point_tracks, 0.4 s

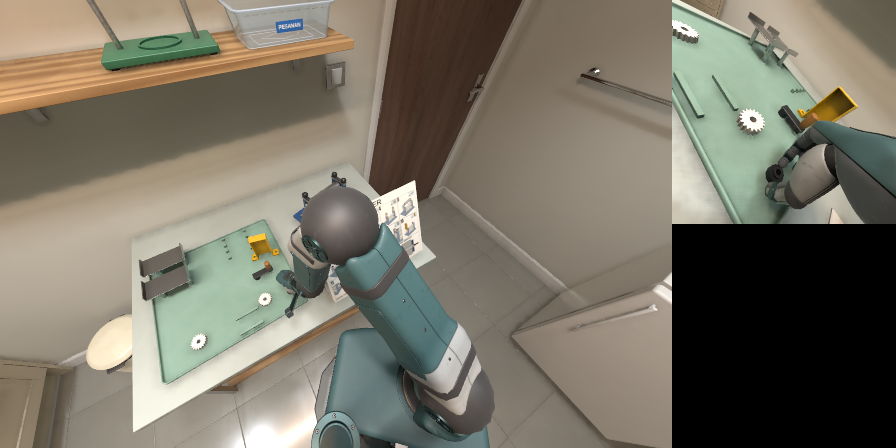R -163 233 800, 0 60 80, -76 -52 39, 14, tips 15 27 125, 15 67 126, 6 43 74. Base. Camera 803, 0 -60 -80
0: (283.1, 274.2, 0.704)
1: (292.6, 291.4, 0.793)
2: (286.2, 285.4, 0.806)
3: (0.015, 0.027, 0.125)
4: (0.015, 0.067, 0.126)
5: (0.006, 0.043, 0.074)
base: (0.000, 0.000, 0.000)

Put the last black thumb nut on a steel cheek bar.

0: (283.1, 274.2, 0.704)
1: (292.0, 290.8, 0.794)
2: (286.8, 285.9, 0.805)
3: (0.015, 0.031, 0.125)
4: (0.015, 0.062, 0.126)
5: (0.006, 0.044, 0.075)
